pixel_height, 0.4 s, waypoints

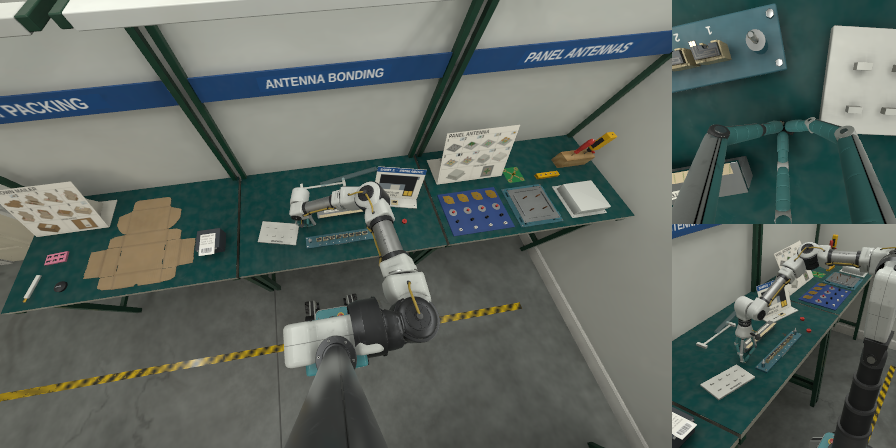R -163 1150 520, 0 100 0, -85 -1 53, 5, tips 0 -8 199, 8 4 199, -8 3 199. Base. Camera 1161, 0 91 41, 100 0 0

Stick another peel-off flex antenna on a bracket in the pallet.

R304226010500451500501t500500500i500500500m501503501 B500500500
